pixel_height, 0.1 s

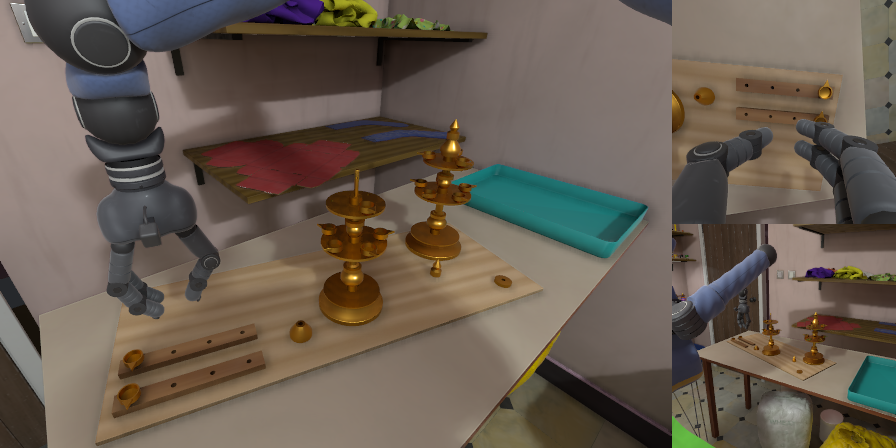R -236 337 380, 1 100 -1, -91 1 -41, 29, tips 0 -26 177, 15 25 178, -15 25 178. Camera 478, 1 49 87, 100 -2 0

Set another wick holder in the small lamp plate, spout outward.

R145312115500500501499t500500500i500500500m500500500
